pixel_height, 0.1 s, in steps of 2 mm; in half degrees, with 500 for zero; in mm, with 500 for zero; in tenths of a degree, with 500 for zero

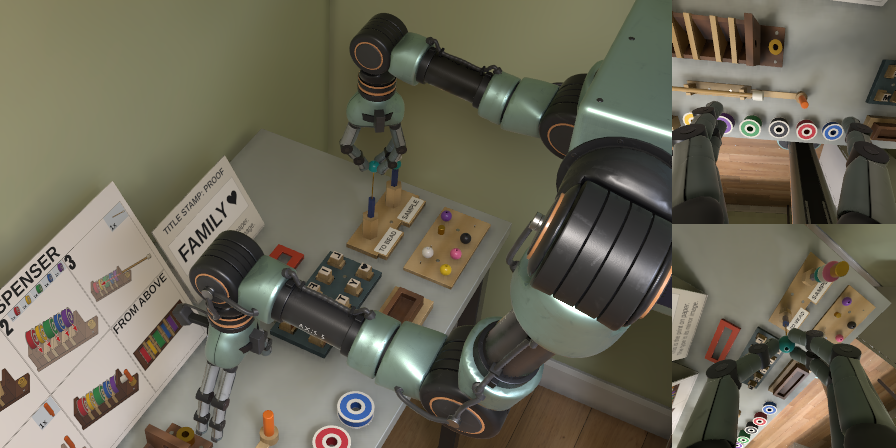R 79 1149 1275, 0 100 0, 99 0 13, 9, tips 0 -13 145, 12 13 146, -12 14 147. L -112 1156 831, 0 100 0, 45 0 89, 126, tips 0 75 145, 12 -74 147, -12 -74 147. Base. Camera 2127, 1 71 70, 100 -2 0

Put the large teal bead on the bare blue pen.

R372163486500500500491t500508497i500495498m500493498 L237386485500500500500 B500500500
